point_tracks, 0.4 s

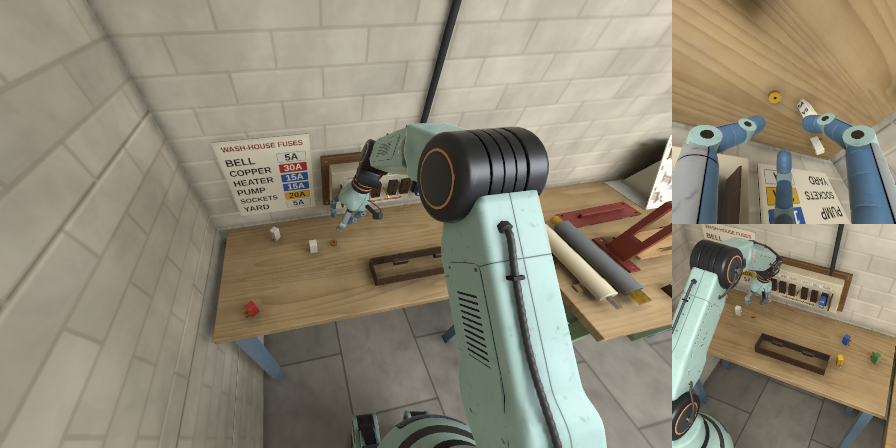R 18 -10 781, -34 63 70, -90 0 -44, 46, tips 0 -31 146, 27 15 146, -26 15 147. Base. Head -3 48. Camera 1535, 0 -67 -75
0: (355.3, 193.6, 0.697)
1: (349.4, 219.9, 0.796)
2: (331.5, 219.8, 0.767)
3: (0.000, -0.031, 0.146)
4: (0.027, 0.015, 0.146)
5: (-0.026, 0.015, 0.147)
base: (0.000, 0.000, 0.000)
head: (-0.044, 0.842)

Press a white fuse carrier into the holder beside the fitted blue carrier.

0: (334.8, 205.6, 0.728)
1: (328.9, 232.3, 0.818)
2: (310.8, 229.8, 0.789)
5: (-0.026, 0.016, 0.147)
